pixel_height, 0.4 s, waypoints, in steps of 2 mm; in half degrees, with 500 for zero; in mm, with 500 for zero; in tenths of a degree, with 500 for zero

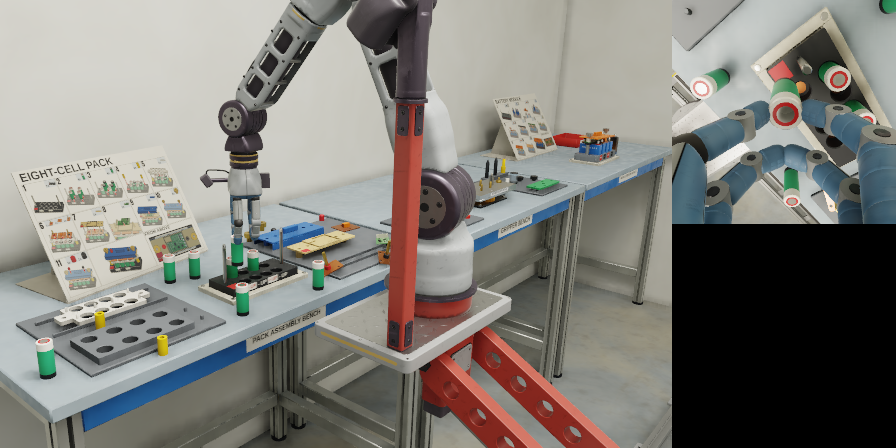R -188 430 1337, 0 100 -2, -24 1 97, 19, tips 18 -16 146, 18 19 147, -18 5 142, -18 -5 142. Base. Camera 1430, 0 29 96, 100 -1 0

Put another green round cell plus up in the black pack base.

R252245483502511499485t500525487i500463481m500478487r500522487
